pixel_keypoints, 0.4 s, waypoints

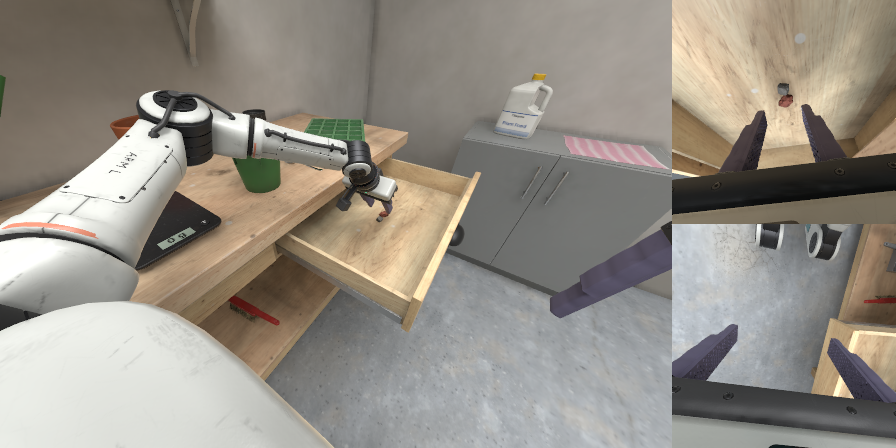R 310 125 229, -17 69 71, -79 -52 31, 128. L 135 -57 689, 36 29 88, -81 -37 45, 50. Head 35 39. Camera 463, 0 -78 -63

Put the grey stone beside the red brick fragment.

R919597499 L539409363537439388559450382
